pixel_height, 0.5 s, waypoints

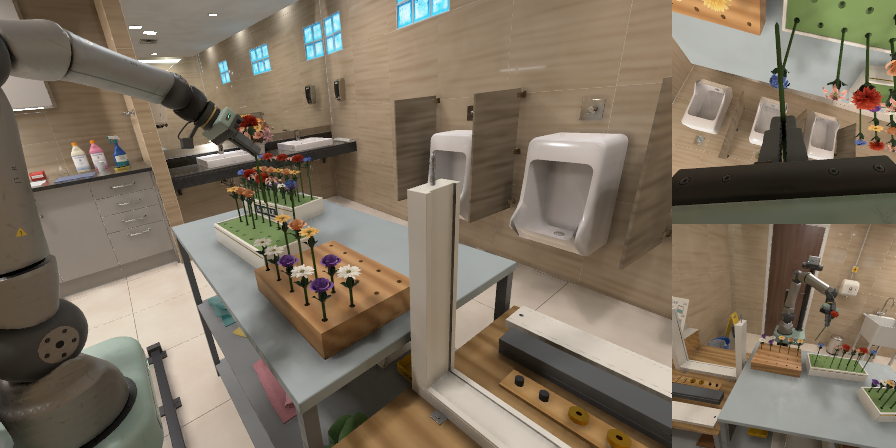R -226 100 863, 61 70 37, -70 27 66, 5. Base. Camera 566, -4 35 93, 99 10 0

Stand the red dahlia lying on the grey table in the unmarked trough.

R262180377533512507496 B500500500
